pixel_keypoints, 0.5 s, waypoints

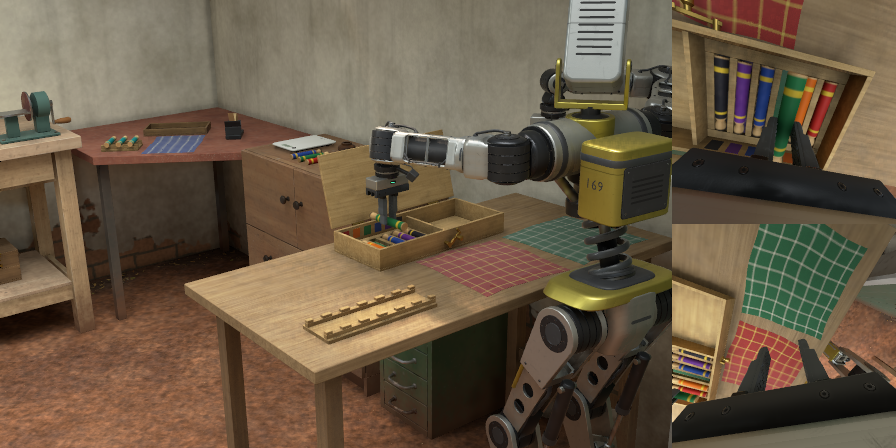R 568 -167 2269, 4 95 32, 94 8 -34, 40. L 140 -15 2313, 4 95 32, -81 22 -55, 20. Base. Camera 833, -4 -95 -32

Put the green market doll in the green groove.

R714338500 L550429503546495504555491502 B500500500
